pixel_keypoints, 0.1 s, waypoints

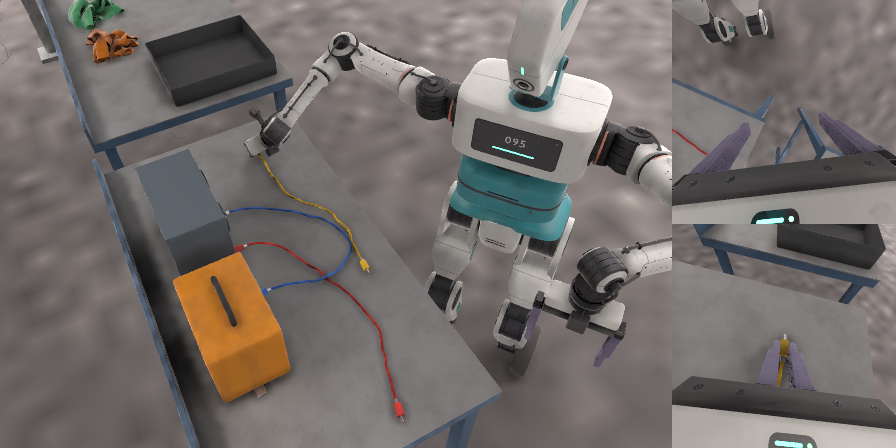R -255 -237 1825, -35 9 93, 82 -46 35, 15. L 462 247 1150, 5 66 75, 88 33 -35, 128. Base. Camera 2093, -5 -66 -75

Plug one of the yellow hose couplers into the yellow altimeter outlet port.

R429373490416389490421385487 L740632501 B500500500
